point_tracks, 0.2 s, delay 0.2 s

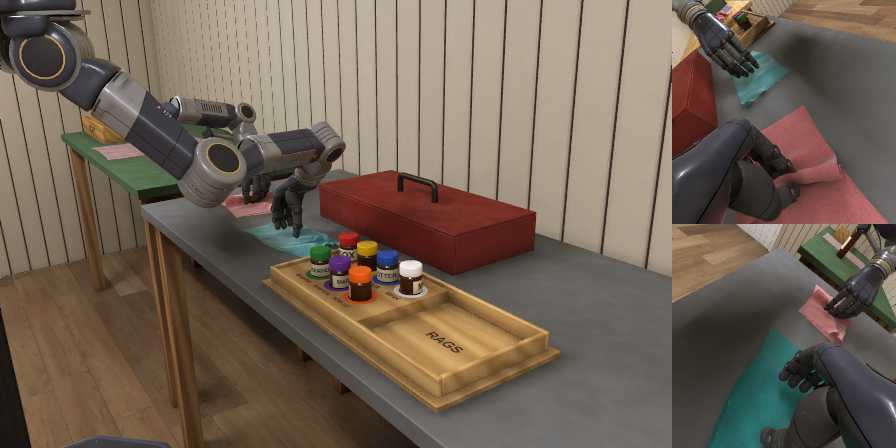R -108 8 1398, -4 96 28, -56 -25 79, 56, tips 15 12 124, 21 82 126, 4 82 125, -13 83 122, -27 85 110. L -237 -66 1681, -3 96 27, -42 -26 87, 1, tips 16 -33 124, 21 -48 125, 4 -49 124, -12 -47 121, -28 -49 109. Base. Camera 474, -4 -95 -32
0: (287.8, 174.2, 1.364)
1: (295.5, 231.0, 1.368)
2: (278.6, 222.4, 1.427)
3: (0.015, 0.012, 0.124)
4: (0.021, 0.082, 0.126)
5: (0.004, 0.082, 0.125)
6: (-0.013, 0.083, 0.122)
7: (-0.027, 0.085, 0.110)
10: (247.0, 154.7, 1.648)
11: (246.3, 197.8, 1.690)
12: (248.6, 199.5, 1.672)
13: (0.016, -0.033, 0.124)
14: (0.021, -0.048, 0.125)
15: (0.004, -0.049, 0.124)
16: (-0.012, -0.047, 0.121)
17: (-0.028, -0.049, 0.109)
base: (0.000, 0.000, 0.000)

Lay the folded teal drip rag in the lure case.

0: (287.5, 178.2, 1.366)
1: (295.0, 234.9, 1.370)
2: (278.2, 226.1, 1.429)
10: (246.8, 156.2, 1.649)
11: (246.1, 199.3, 1.690)
12: (248.3, 201.0, 1.673)
13: (0.017, -0.050, 0.118)
14: (0.020, -0.039, 0.121)
15: (0.004, -0.047, 0.123)
17: (-0.027, -0.049, 0.109)
